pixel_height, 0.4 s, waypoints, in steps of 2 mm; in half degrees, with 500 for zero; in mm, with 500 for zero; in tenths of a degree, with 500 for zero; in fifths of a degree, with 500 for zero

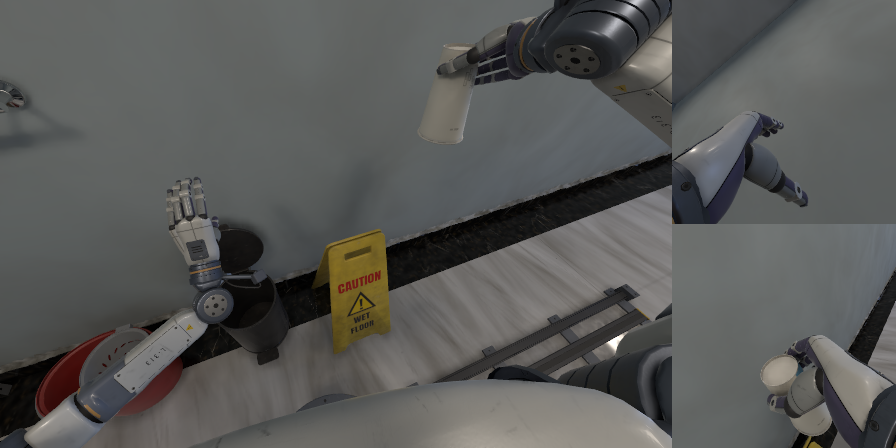R 208 151 493, -60 54 59, 70 0 72, 52, tips 16 14 124, 21 81 125, 4 83 125, -13 85 122, -28 79 109. L -295 398 396, -28 1 96, 0 100 -1, 96, tips 15 12 123, 21 -106 124, 4 -106 125, -13 -107 122, -28 -104 102. Base. Head -13 50. Camera 1273, 0 77 64, 100 0 0

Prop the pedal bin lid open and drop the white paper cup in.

R455062561500500500485t500506499i500497500m499497500r500499500l500500500 L204202438500500500500t500500500m500500500 B492561576 E499500
